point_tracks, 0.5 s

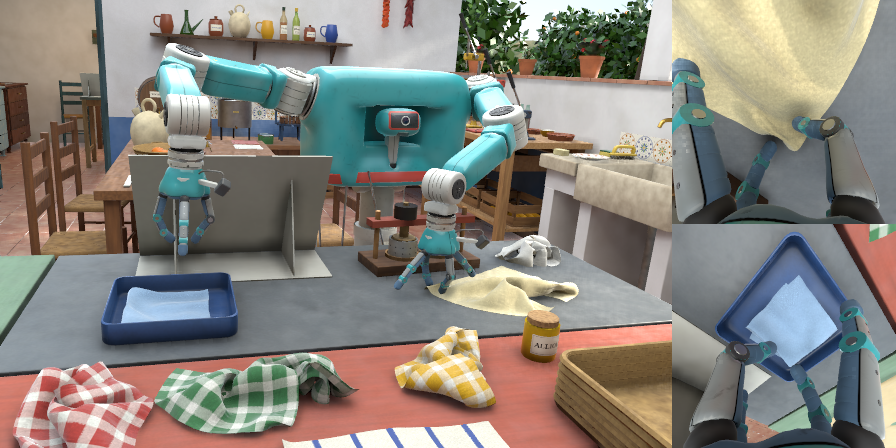R -272 22 1023, -10 96 26, -96 -3 -26, 26, tips 0 -20 123, 78 0 121, 0 19 123, -75 0 122. L 213 129 1224, -3 96 26, 45 25 -86, 29, tips 0 21 123, 96 0 108, 0 -21 123, -96 0 109. Base. Camera 452, 4 -96 -26
0: (184.5, 169.0, 0.992)
1: (195.3, 235.7, 1.029)
2: (168.8, 235.1, 1.017)
3: (0.000, -0.020, 0.123)
4: (0.078, 0.000, 0.121)
5: (0.000, 0.019, 0.123)
6: (-0.075, 0.000, 0.122)
10: (439.2, 229.5, 1.193)
11: (441.8, 287.6, 1.203)
12: (428.1, 279.8, 1.245)
13: (0.000, 0.021, 0.123)
14: (0.096, 0.000, 0.108)
15: (0.000, -0.021, 0.123)
16: (-0.096, 0.000, 0.109)
base: (0.000, 0.000, 0.000)

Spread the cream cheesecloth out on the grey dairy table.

0: (202.9, 167.7, 1.001)
1: (214.2, 234.2, 1.035)
2: (187.5, 233.0, 1.028)
3: (0.000, -0.020, 0.124)
4: (0.096, 0.000, 0.108)
5: (0.000, 0.020, 0.123)
6: (-0.096, 0.000, 0.108)
10: (440.8, 220.8, 1.188)
11: (443.1, 279.1, 1.200)
12: (429.7, 271.8, 1.240)
14: (0.096, 0.000, 0.109)
